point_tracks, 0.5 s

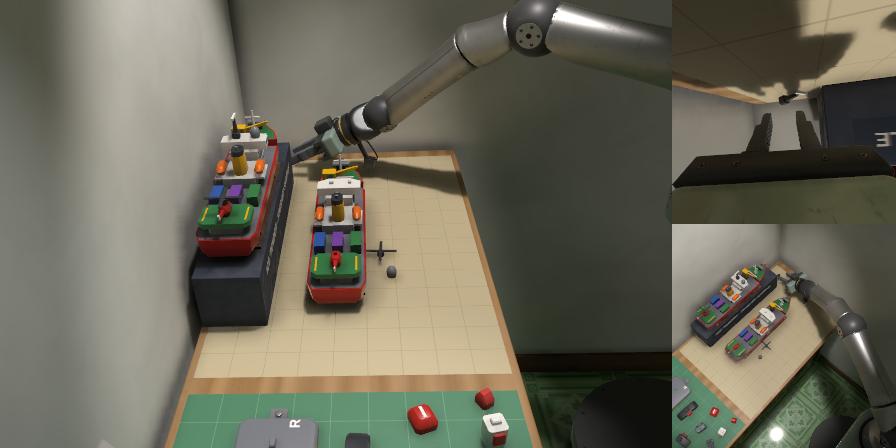R -89 -156 1343, -84 34 43, -19 55 -81, 31. Camera 649, -6 -83 -55
0: (340.6, 132.5, 1.292)
1: (298.6, 148.8, 1.364)
2: (293.0, 159.1, 1.322)

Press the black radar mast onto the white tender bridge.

0: (326.8, 139.8, 1.305)
1: (286.0, 155.6, 1.377)
2: (280.0, 166.0, 1.335)
